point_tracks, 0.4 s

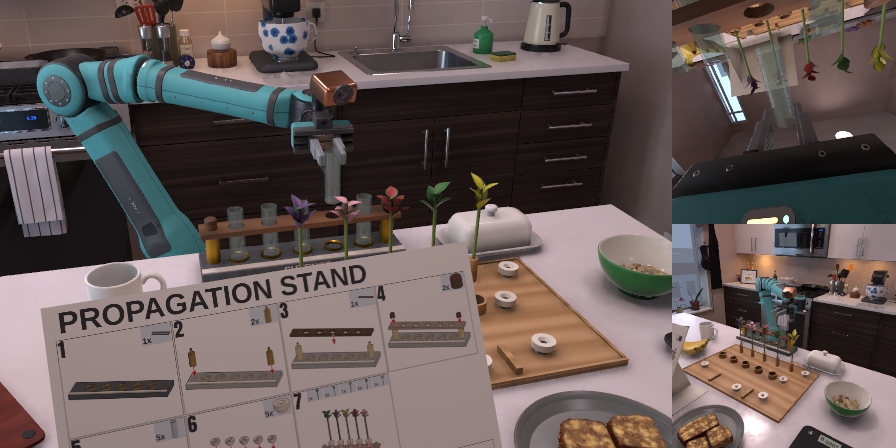R -8 -116 1174, 19 48 -86, 98 -7 17, 27. Camera 582, -1 -91 -42
0: (319.1, 131.3, 1.277)
1: (317.4, 157.2, 1.170)
2: (343.7, 155.7, 1.178)

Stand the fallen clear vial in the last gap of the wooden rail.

0: (318.5, 136.6, 1.283)
1: (317.3, 163.2, 1.177)
2: (341.8, 161.6, 1.184)
